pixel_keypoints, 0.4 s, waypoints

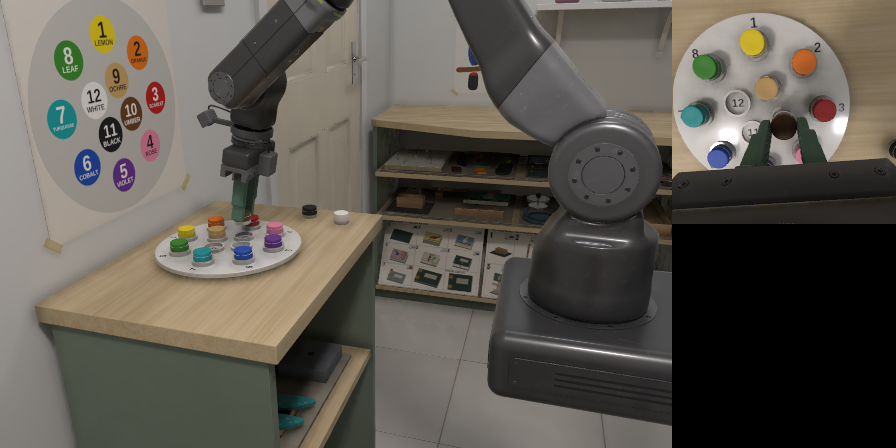R -161 -23 1015, -16 90 40, 29 -34 89, 28. Base. Camera 383, -3 -94 -34

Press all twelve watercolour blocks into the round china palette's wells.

R414382497405484510410478485 B500500500
